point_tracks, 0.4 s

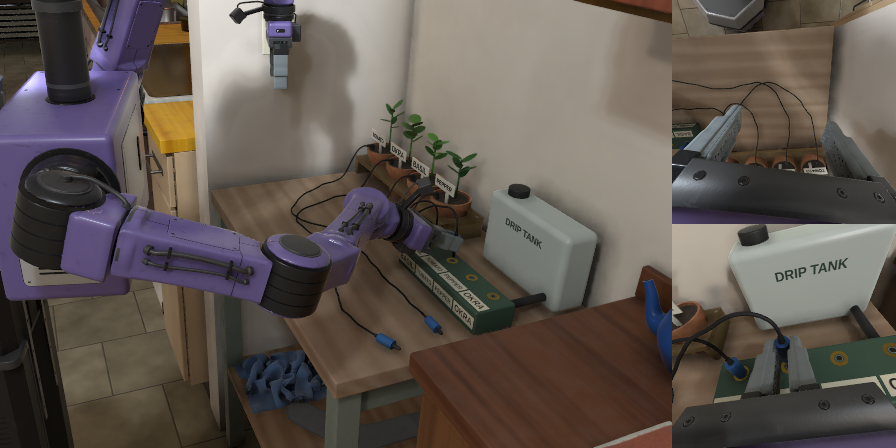R 221 32 1293, 81 24 53, 40 43 -81, 15. L -125 -320 1468, -4 89 45, -16 -45 88, 94. Base. Camera 696, 4 -89 -45
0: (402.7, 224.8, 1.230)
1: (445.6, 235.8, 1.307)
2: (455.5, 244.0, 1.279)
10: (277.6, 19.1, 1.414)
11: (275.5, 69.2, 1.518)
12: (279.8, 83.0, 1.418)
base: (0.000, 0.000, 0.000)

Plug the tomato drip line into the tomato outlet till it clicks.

0: (401.5, 229.2, 1.233)
1: (446.5, 241.7, 1.305)
2: (452.0, 246.4, 1.288)
